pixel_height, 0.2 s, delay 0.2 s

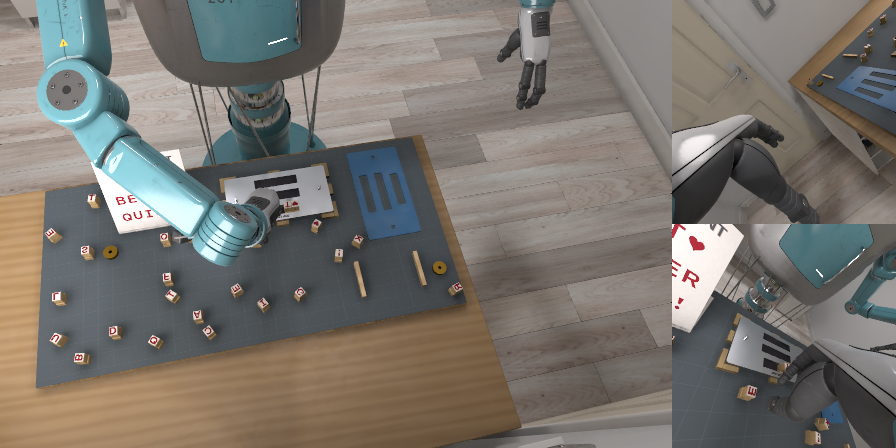R -86 800 367, 10 99 -4, 29 1 96, 10, tips 15 29 124, 16 65 126, 7 43 70. L 379 706 655, 0 100 0, -22 0 98, 96, tips 15 12 123, 21 -106 124, 4 -106 125. Base. Camera 876, 4 90 43, 100 -5 0

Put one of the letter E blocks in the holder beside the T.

R240269074493560488501t500500500i500499500m500500503 L512078171
